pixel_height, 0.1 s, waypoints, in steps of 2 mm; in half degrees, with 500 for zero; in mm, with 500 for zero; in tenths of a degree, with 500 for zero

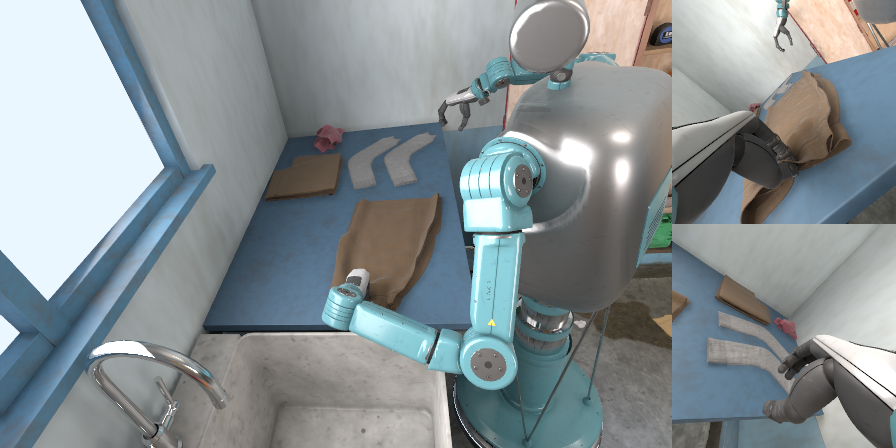R 287 611 1244, -14 98 11, -77 -18 62, 45, tips 15 17 124, 21 77 125, 4 77 125. L -58 764 676, 4 95 31, -13 31 -94, 0, tips 15 -35 124, 21 -47 124, 3 -46 125. Base. Camera 1634, -11 61 79, 99 17 0

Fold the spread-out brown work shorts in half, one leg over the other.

R451124511500500500499t500500500i500500500m500500500 L364295436500500500500t505461480i497524486m502512493 B500500500
